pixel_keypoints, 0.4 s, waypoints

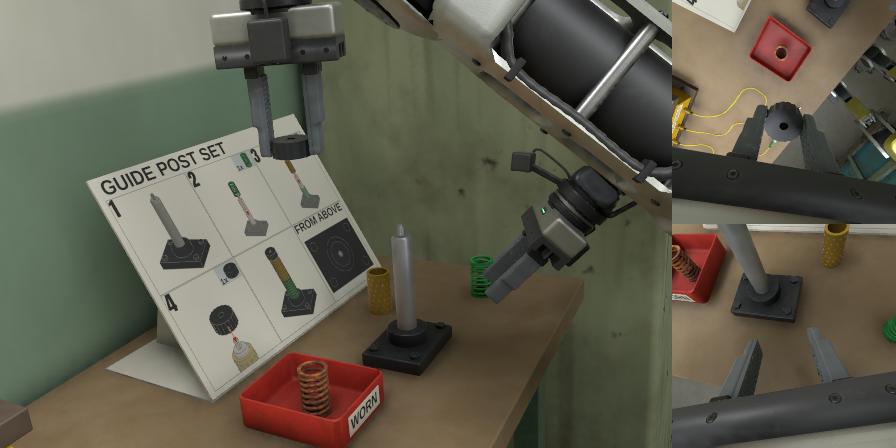R 203 74 898, -63 69 34, 15 -32 93, 50. L -42 -77 665, 9 95 31, 98 -3 -19, 36. Camera 454, -9 -95 -31

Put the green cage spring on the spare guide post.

R745455579678560588679532580 L440178499467374504445376495
